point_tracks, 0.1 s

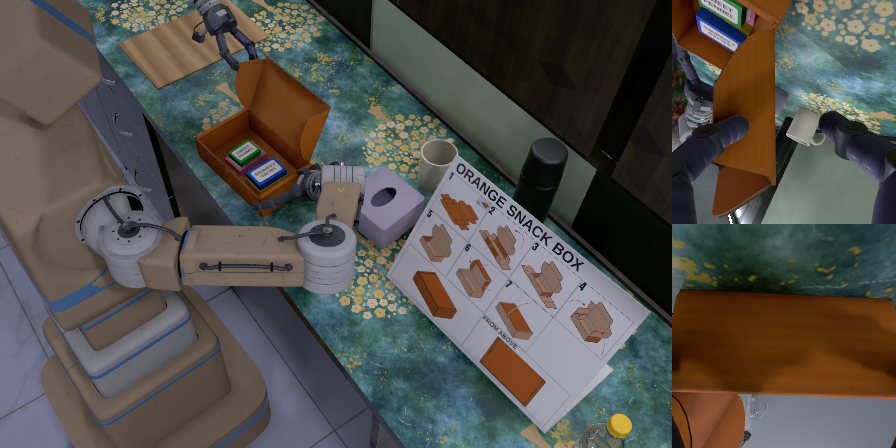R -109 -80 1511, -50 -4 86, -74 54 -40, 126, tips 0 -78 142, 0 81 142. L -200 -359 1584, 54 84 8, 42 -35 84, 47, tips 0 32 146, 0 -32 146. Base. Camera 2006, 0 -60 -80
0: (310.8, 185.5, 1.407)
1: (310.1, 168.7, 1.540)
2: (258.4, 203.8, 1.481)
3: (0.000, -0.078, 0.142)
4: (0.000, 0.081, 0.142)
10: (218.0, 19.4, 1.574)
11: (254.8, 62.6, 1.612)
12: (239.3, 67.4, 1.556)
13: (0.000, 0.032, 0.146)
14: (0.000, -0.032, 0.146)
base: (0.000, 0.000, 0.000)

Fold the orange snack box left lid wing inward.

0: (310.8, 185.4, 1.407)
1: (310.0, 168.6, 1.540)
2: (258.4, 203.8, 1.481)
3: (0.000, -0.063, 0.148)
4: (0.000, 0.055, 0.150)
10: (225.5, 22.8, 1.574)
11: (260.6, 67.5, 1.601)
12: (242.0, 70.7, 1.546)
